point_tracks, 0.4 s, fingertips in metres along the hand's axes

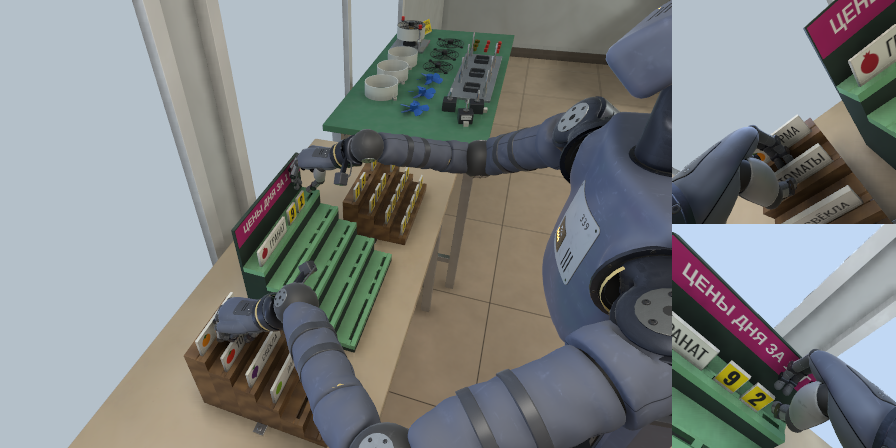R -82 -97 1157, -27 56 78, -90 -43 1, 15, tips 14 31 124, 23 60 126, 6 61 126, -10 41 58, -22 41 52. L -191 218 914, -18 69 70, 92 38 -13, 18, tips 15 -30 124, 24 -63 125, 6 -64 126, -10 -40 66, -22 -39 60. Base. Camera 1729, -4 -76 -64
0: (313.4, 151.9, 1.063)
1: (308.7, 187.5, 1.157)
2: (296.2, 181.5, 1.157)
3 thumb: (0.014, 0.031, 0.124)
4 index: (0.023, 0.060, 0.126)
5 middle: (0.006, 0.061, 0.126)
6 ring: (-0.010, 0.041, 0.058)
7 little: (-0.022, 0.041, 0.052)
10: (241.5, 297.8, 0.830)
11: (247.6, 336.4, 0.911)
12: (230.5, 328.5, 0.916)
13 thumb: (0.015, -0.030, 0.124)
14 index: (0.024, -0.063, 0.125)
15 middle: (0.006, -0.064, 0.126)
16 ring: (-0.010, -0.040, 0.066)
17 little: (-0.022, -0.039, 0.060)
base: (0.000, 0.000, 0.000)

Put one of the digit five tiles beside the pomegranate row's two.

0: (334.4, 137.2, 1.132)
1: (330.4, 172.8, 1.225)
2: (317.2, 166.8, 1.227)
3 thumb: (0.015, 0.030, 0.124)
4 index: (0.023, 0.064, 0.126)
5 middle: (0.006, 0.063, 0.126)
6 ring: (-0.010, 0.041, 0.064)
7 little: (-0.021, 0.040, 0.058)
10: (242.1, 297.3, 0.830)
11: (248.1, 336.0, 0.912)
12: (231.0, 328.1, 0.917)
16 ring: (-0.010, -0.040, 0.065)
17 little: (-0.021, -0.039, 0.060)
